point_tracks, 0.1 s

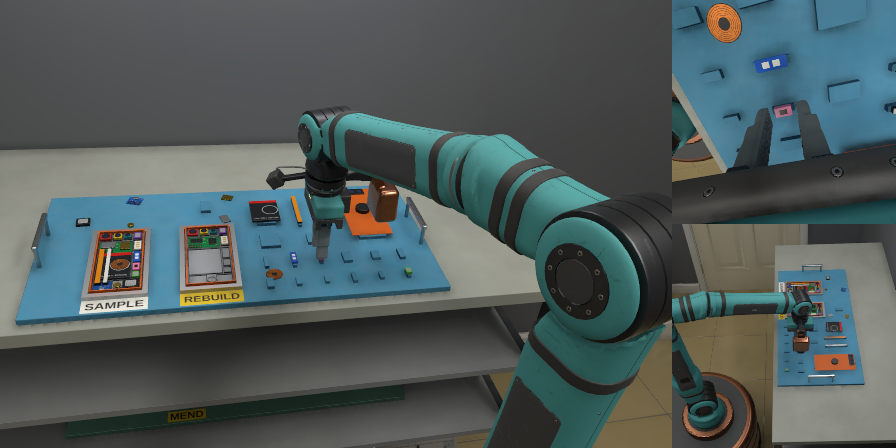R -29 39 1137, -8 83 56, -21 -56 80, 26. Camera 710, 8 -83 -55
0: (323.5, 187.9, 1.070)
1: (321.4, 252.3, 1.118)
2: (316.4, 237.3, 1.155)

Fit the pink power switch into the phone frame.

0: (323.2, 192.0, 1.073)
1: (321.0, 256.0, 1.122)
2: (316.1, 240.9, 1.159)
